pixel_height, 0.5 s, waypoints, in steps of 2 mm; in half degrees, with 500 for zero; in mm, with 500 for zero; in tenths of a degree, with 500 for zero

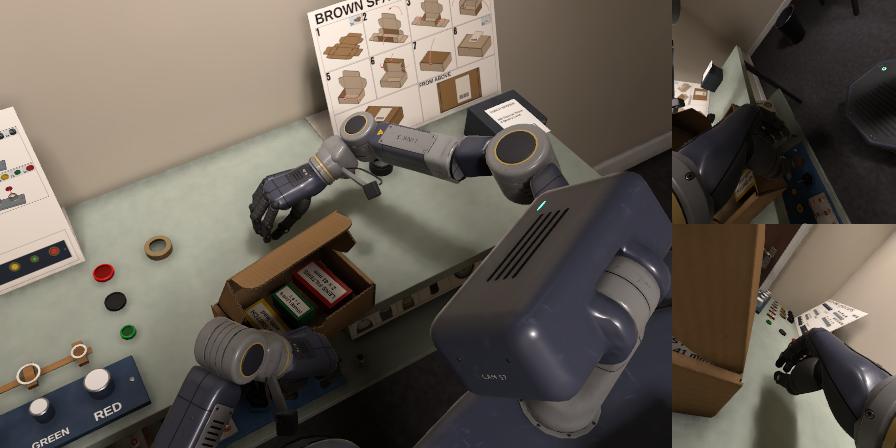R -133 906 757, -41 88 -23, -77 -47 -43, 4, tips 15 37 124, 21 57 126, 4 57 125, -13 57 122, -27 59 109. L -60 920 467, -12 99 9, -87 -7 -49, 35, tips 15 -22 124, 21 -72 126, 4 -72 126, -13 -72 122, -27 -75 109. Base. Camera 1758, -2 76 65, 100 2 0

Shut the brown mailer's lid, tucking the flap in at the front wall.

R271232426500500500499t500500500i500499499m500499500r500500500l500500500 L294371417500500500501t500500500m500500500r500500500l500499501 B500500500
